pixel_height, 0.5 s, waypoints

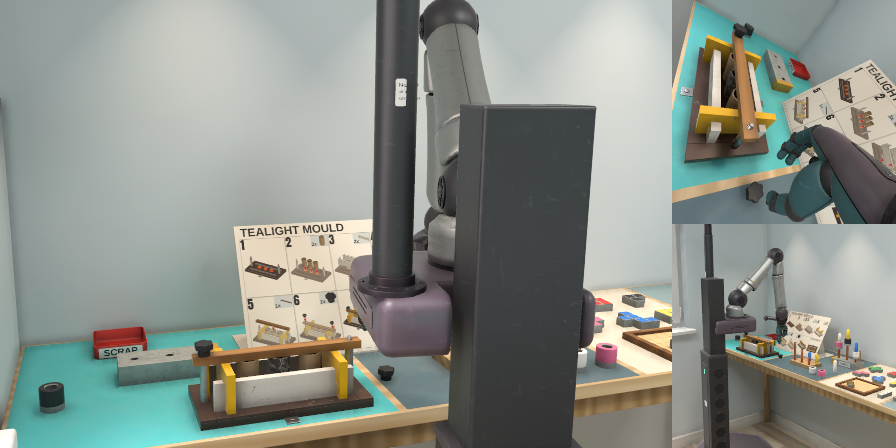R 93 450 1343, 0 100 0, -94 0 34, 43, tips 15 18 125, 24 76 126, 6 76 126, -10 40 66, -21 40 59. Base. Camera 565, 0 19 98, 100 -1 0

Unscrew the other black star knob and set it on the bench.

R322305165500518500499t500500500i500500500m500500500r500500500l500500500 B500500500
